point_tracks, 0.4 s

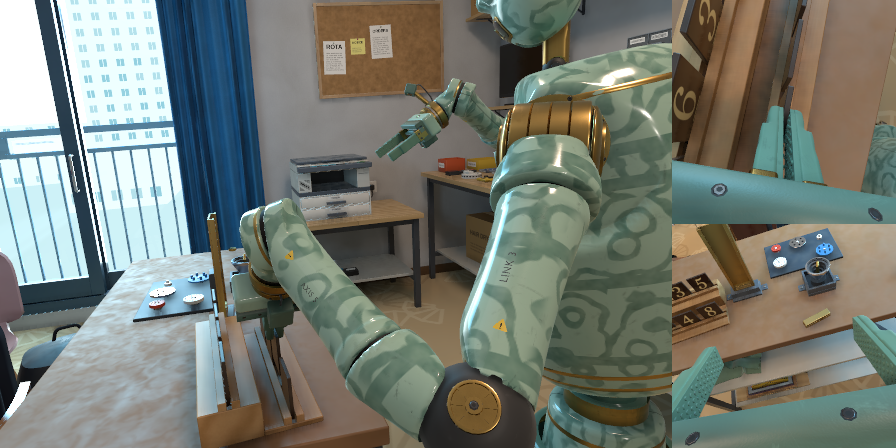R 119 -164 1056, -79 61 1, -14 -20 97, 110. L -94 159 688, -11 70 71, 95 -13 28, 4. Base. Camera 394, -7 -97 -22
0: (427.5, 120.5, 1.055)
1: (394.0, 153.7, 0.993)
2: (379.7, 150.9, 1.119)
10: (274.6, 279.9, 0.603)
11: (280.9, 326.9, 0.691)
12: (265.3, 329.9, 0.685)
base: (0.000, 0.000, 0.000)

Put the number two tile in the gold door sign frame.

0: (427.4, 120.5, 1.055)
1: (393.9, 153.8, 0.993)
2: (379.7, 151.0, 1.119)
10: (263.9, 211.6, 0.595)
11: (270.6, 267.9, 0.682)
12: (257.3, 270.0, 0.677)
